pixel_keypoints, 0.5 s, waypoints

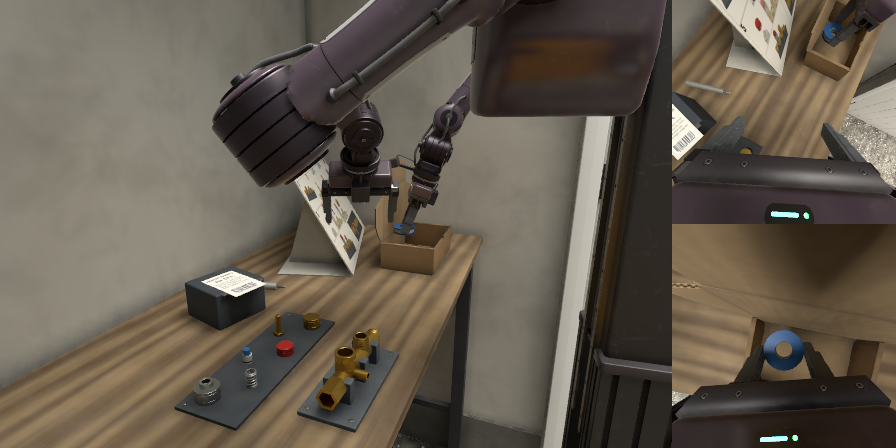R 183 5 1166, -31 90 31, 15 -28 95, 55. L 47 -17 876, 3 68 73, 100 -1 -3, 110. Base. Camera 1276, -2 -96 -28

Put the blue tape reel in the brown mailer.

R584477516567544520567531511 L523415500 B499500500
